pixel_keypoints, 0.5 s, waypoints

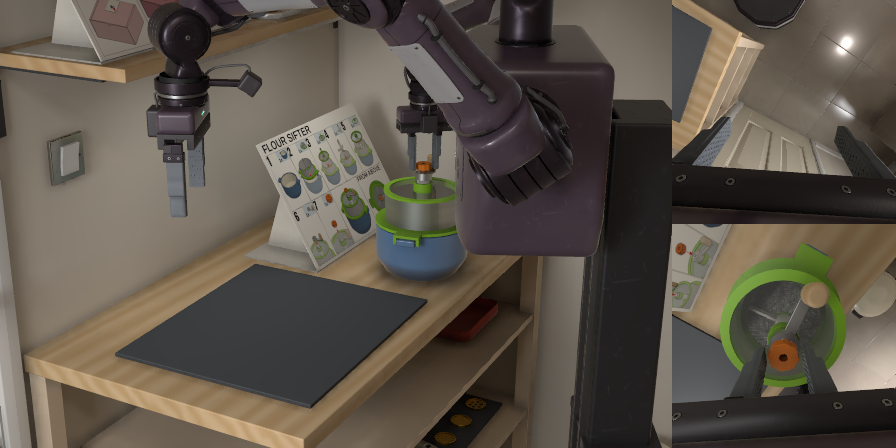R 184 -127 2315, 1 94 34, 99 -7 16, 37. L -192 -42 1439, 1 94 35, -7 35 -94, 110. Base. Camera 927, 0 -94 -35

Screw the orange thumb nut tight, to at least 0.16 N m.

R587325500583414491589403509 L347317500 B500500500
